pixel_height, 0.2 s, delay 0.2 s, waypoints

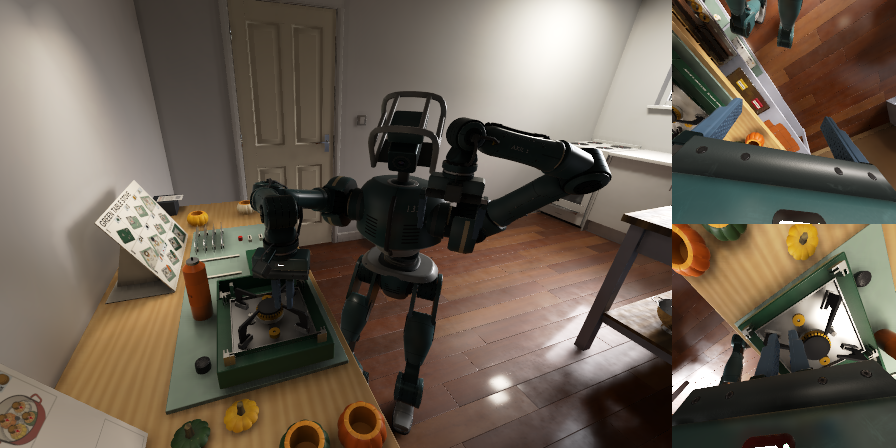R -103 428 523, -1 100 -2, -100 -1 2, 14. L 264 292 629, 0 100 0, 91 0 -42, 110. Base. Camera 618, 1 42 91, 100 -2 0

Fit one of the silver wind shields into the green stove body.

R268281183501502500500 L446226327 B500500500
